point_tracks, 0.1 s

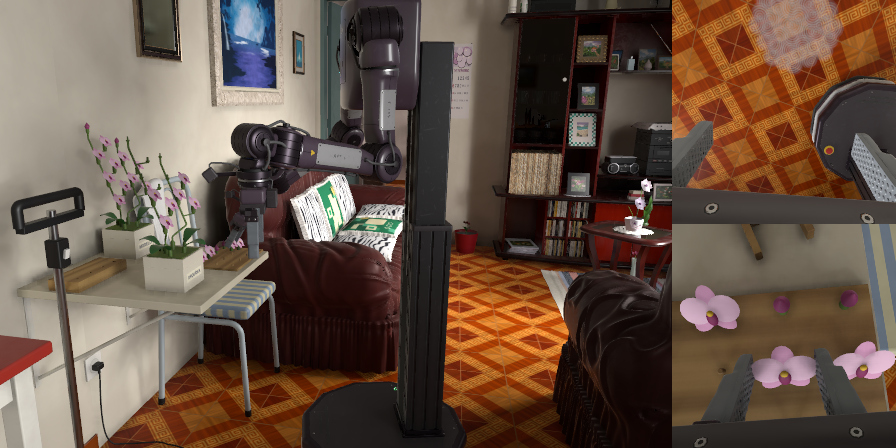R -362 62 1851, -49 82 30, 21 -23 95, 47. L -163 40 1084, 0 97 23, -6 -23 97, 110. Base. Camera 542, 0 -97 -23
0: (246.1, 212.5, 1.814)
1: (227.1, 243.3, 1.819)
2: (234.7, 238.4, 1.882)
10: (253.3, 184.6, 1.057)
11: (257.7, 234.8, 1.147)
12: (252.4, 251.9, 1.021)
base: (0.000, 0.000, 0.000)

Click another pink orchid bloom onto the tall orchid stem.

0: (245.5, 203.2, 1.793)
1: (226.5, 234.2, 1.800)
2: (233.6, 229.9, 1.858)
10: (253.3, 184.6, 1.057)
11: (257.8, 234.7, 1.147)
12: (252.5, 251.8, 1.021)
